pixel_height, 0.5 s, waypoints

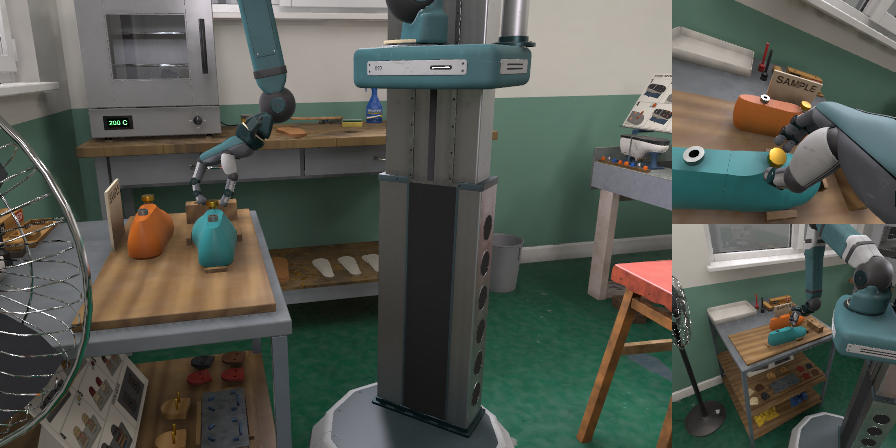R -258 257 1087, -11 94 -31, -97 -3 25, 33, tips 15 22 124, 24 70 125, 7 71 125. Base. Camera 369, 0 28 96, 100 1 0

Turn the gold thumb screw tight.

R212193124530462502502t500500501i500501500m500502500
